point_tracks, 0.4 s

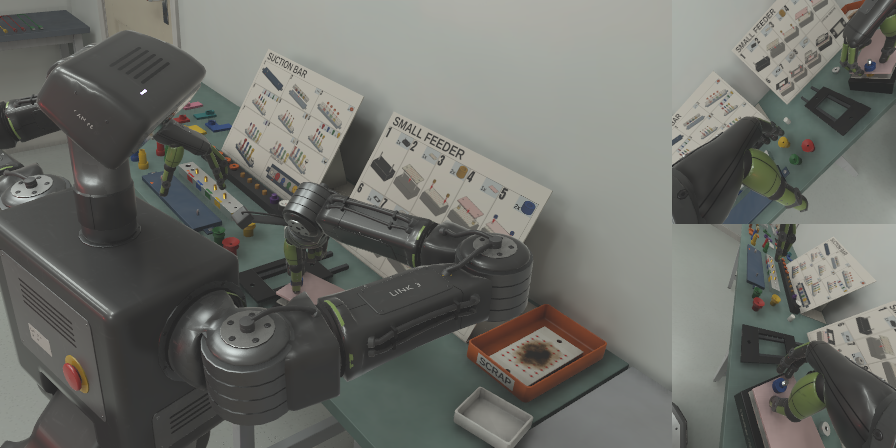R -70 93 1175, -5 86 51, -6 -51 86, 34, tips 15 22 125, 24 71 125, 6 71 126, -10 41 59, -22 39 54. L -275 -73 1291, -5 86 50, -92 16 -36, 96, tips 15 9 124, 21 -103 125, 4 -102 125, -12 -103 122, -28 -102 104. Base. Camera 1563, 5 -86 -50
0: (296.9, 216.8, 1.114)
1: (295.5, 285.1, 1.152)
2: (295.1, 267.3, 1.198)
3: (0.015, 0.022, 0.125)
4: (0.024, 0.071, 0.125)
5: (0.006, 0.071, 0.126)
6: (-0.010, 0.041, 0.059)
7: (-0.022, 0.039, 0.054)
10: (188.4, 127.1, 1.231)
11: (161.6, 189.5, 1.270)
12: (221.7, 181.3, 1.312)
13: (0.015, 0.009, 0.124)
14: (0.021, -0.103, 0.125)
15: (0.004, -0.102, 0.125)
16: (-0.012, -0.103, 0.122)
17: (-0.028, -0.102, 0.104)
base: (0.000, 0.000, 0.000)

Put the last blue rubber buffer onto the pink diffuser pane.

0: (296.5, 214.5, 1.113)
1: (295.2, 283.1, 1.150)
2: (294.8, 265.2, 1.197)
3: (0.015, 0.021, 0.125)
4: (0.024, 0.072, 0.125)
5: (0.006, 0.072, 0.126)
6: (-0.010, 0.040, 0.066)
7: (-0.021, 0.039, 0.057)
10: (188.4, 127.1, 1.231)
11: (161.6, 189.5, 1.270)
12: (221.6, 181.3, 1.312)
17: (-0.028, -0.103, 0.104)
